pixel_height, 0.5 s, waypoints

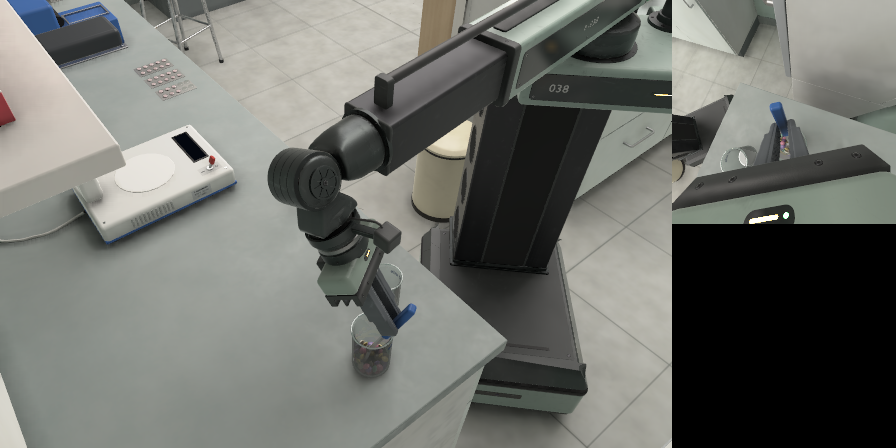R 65 642 429, 42 90 -15, -35 0 -94, 15. Camera 767, -1 72 69, 100 1 0

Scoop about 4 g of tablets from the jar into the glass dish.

R388318127500500500485
